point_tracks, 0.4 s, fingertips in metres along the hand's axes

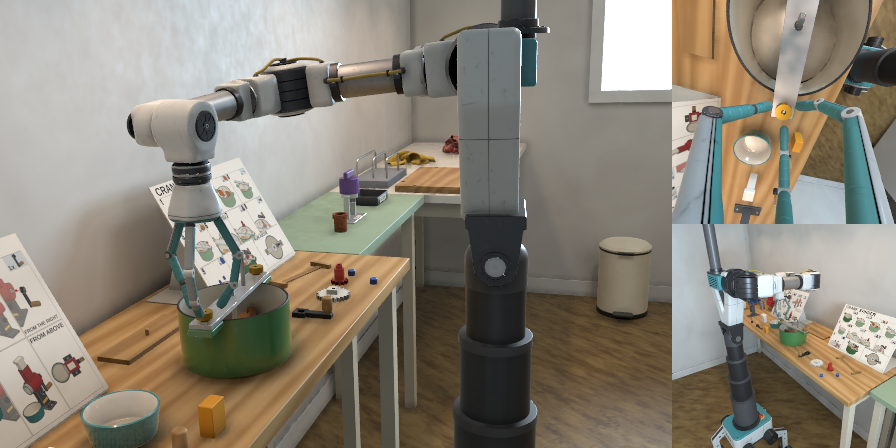R -215 131 1150, 4 97 24, 83 10 -55, 41, tips 0 -27 199, 23 14 199, -23 14 199. Base. Camera 542, -4 -97 -24
0: (196.3, 232.5, 1.121)
1: (189.4, 300.8, 1.166)
2: (216.7, 307.1, 1.133)
3 thumb: (0.000, -0.027, 0.199)
4 index: (0.023, 0.014, 0.199)
5 middle: (-0.023, 0.014, 0.199)
base: (0.000, 0.000, 0.000)

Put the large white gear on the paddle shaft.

0: (195.7, 216.0, 1.116)
1: (182.8, 284.0, 1.169)
2: (222.5, 292.4, 1.120)
3 thumb: (0.000, -0.043, 0.199)
4 index: (0.037, 0.021, 0.199)
5 middle: (-0.037, 0.021, 0.199)
